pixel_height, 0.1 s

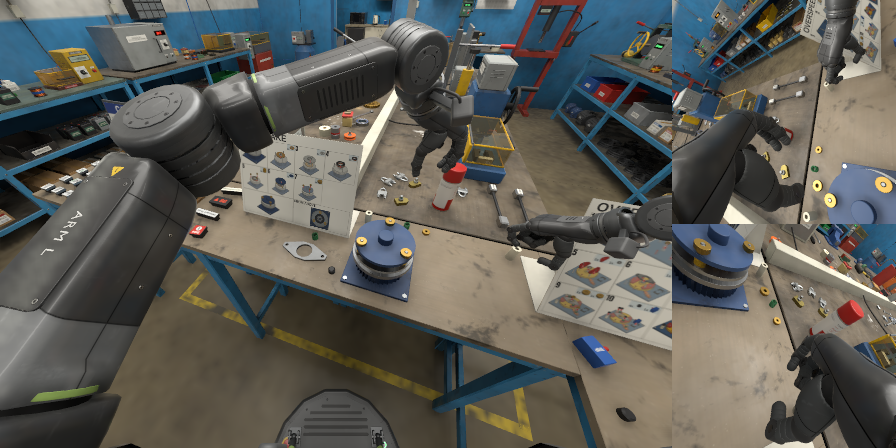R 447 427 321, 0 100 -1, -50 0 87, 26, tips 16 18 106, 16 75 108, 6 43 74, -10 40 66, -22 39 59. L 196 247 410, -3 99 14, -94 2 -33, 51, tips 15 -14 125, 23 -80 126, 6 -80 126, -10 -40 66, -21 -39 60. Base. Head 0 45. Camera 576, 0 71 70, 100 0 0

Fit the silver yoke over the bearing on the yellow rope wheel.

R526254149500500500501t500500500m500500499r500500500l500500500 L422169320500493500498t500499500i500502500m500502500r500500499l500500500 B500500500
